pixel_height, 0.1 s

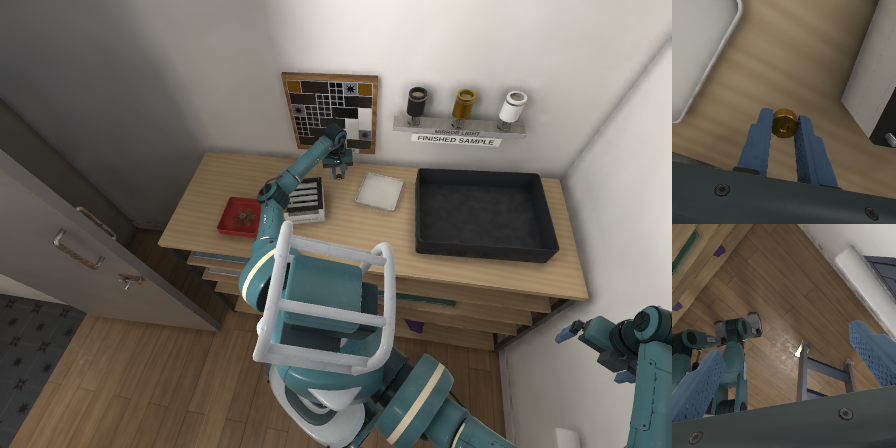R 484 772 144, 0 100 0, 75 0 -67, 110. L -58 977 864, -1 100 1, -100 -1 -5, 20. Base. Camera 1055, -6 84 55, 100 7 0

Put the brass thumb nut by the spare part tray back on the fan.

R589356283 L333172098500446500480 B500500500
